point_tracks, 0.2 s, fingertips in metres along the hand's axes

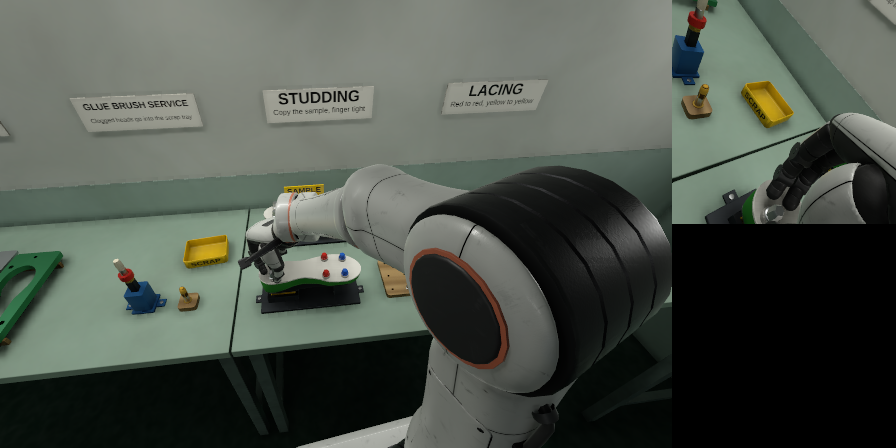R -163 120 788, 1 74 67, -64 -51 58, 22, tips 21 45 177, 34 88 178, 9 88 178, -14 57 94, -30 55 84. Base. Camera 761, 0 -75 -67
0: (263.0, 236.4, 0.708)
1: (275.1, 275.2, 0.776)
2: (266.6, 265.3, 0.800)
3 thumb: (0.021, 0.045, 0.177)
4 index: (0.034, 0.088, 0.178)
5 middle: (0.009, 0.088, 0.178)
6 ring: (-0.014, 0.057, 0.094)
7 little: (-0.030, 0.055, 0.084)
base: (0.000, 0.000, 0.000)

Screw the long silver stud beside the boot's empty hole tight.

0: (263.1, 236.5, 0.707)
1: (275.9, 274.7, 0.777)
2: (265.4, 266.0, 0.798)
3 thumb: (0.021, 0.044, 0.177)
